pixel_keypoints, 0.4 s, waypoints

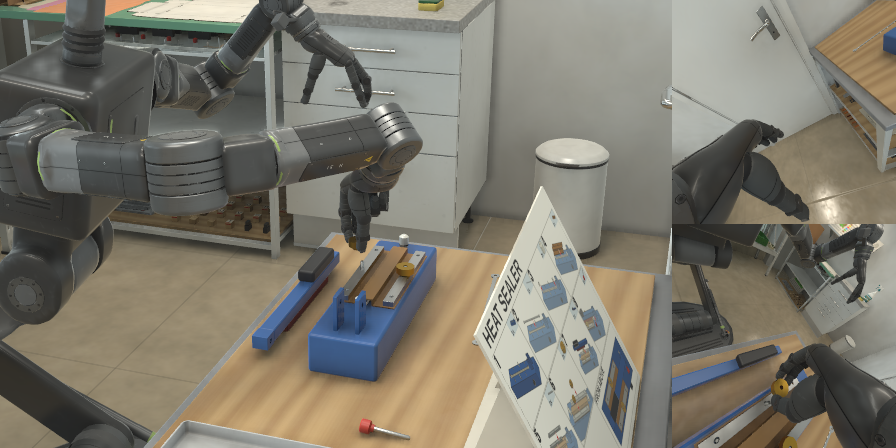R 34 22 1568, 1 92 39, -26 -37 89, 20, tips 16 29 124, 24 65 125, 6 64 125, -10 43 56, -22 41 51. L -3 -245 2028, 1 92 39, -98 -6 16, 96, tips 15 12 123, 21 -106 124, 4 -106 125, -13 -107 122, -28 -104 102. Base. Camera 753, -1 -92 -39

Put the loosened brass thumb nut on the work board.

R507400546506510549508501541t500511497i499496499m500495498r500500500l500500500 L497224500 B500500500
